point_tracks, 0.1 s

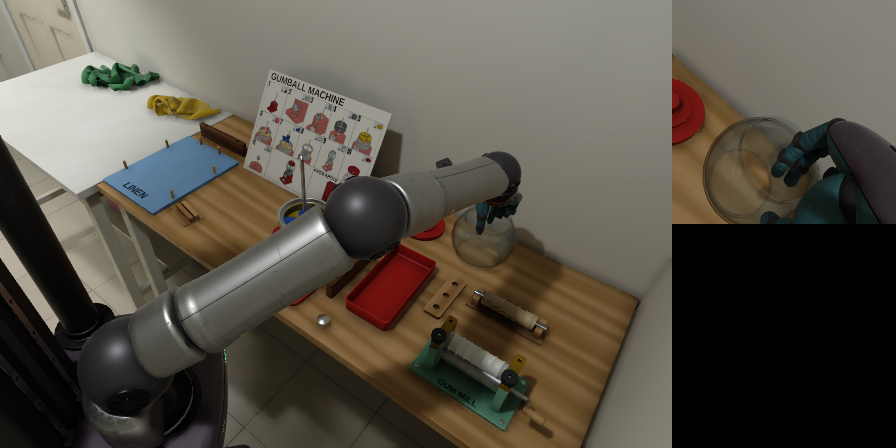R 323 -2 1006, 0 74 67, 52 -57 63, 30, tips 15 24 124, 24 69 125, 6 69 125, -10 40 66, -22 39 60. Base. Camera 823, 0 -74 -67
0: (496.1, 177.5, 0.925)
1: (479.5, 228.6, 0.990)
2: (486.8, 215.5, 1.022)
3: (0.015, 0.024, 0.124)
4: (0.024, 0.069, 0.125)
5: (0.006, 0.069, 0.125)
6: (-0.010, 0.040, 0.066)
7: (-0.022, 0.039, 0.060)
base: (0.000, 0.000, 0.000)

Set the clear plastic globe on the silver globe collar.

0: (494.9, 181.1, 0.932)
1: (478.5, 231.7, 0.996)
2: (485.8, 218.5, 1.028)
7: (-0.021, 0.039, 0.059)
